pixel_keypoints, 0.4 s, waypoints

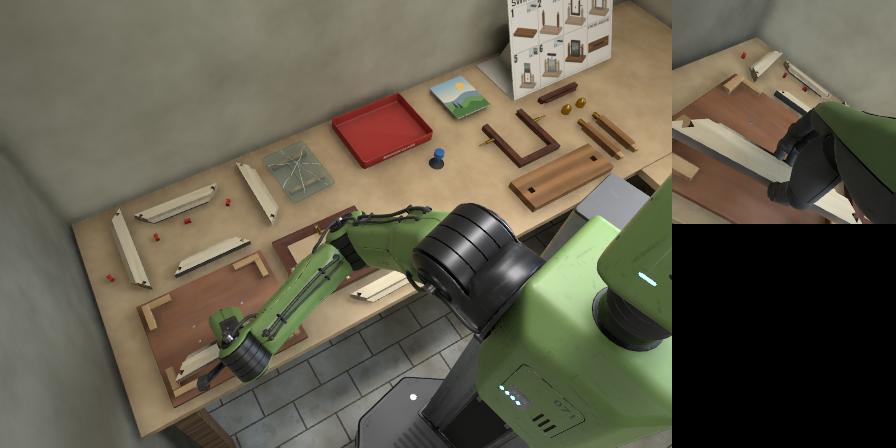R -223 246 1045, -3 51 86, -49 -76 43, 23, tips 15 25 124, 24 63 125, 7 64 125, -10 42 56. Base. Camera 1922, 1 -54 -84

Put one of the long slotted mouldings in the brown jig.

R384645493397681497392664491t502517495i498491497m500493497r500500500 B500500499
